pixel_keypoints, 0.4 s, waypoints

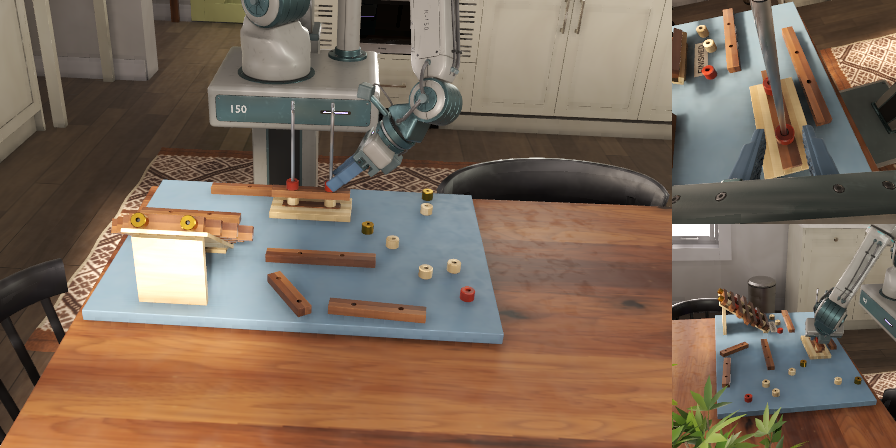R 4 -81 1298, -71 52 48, 23 -47 85, 38. Camera 1402, 3 -88 -48

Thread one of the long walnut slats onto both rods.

R569389462513462458519440460
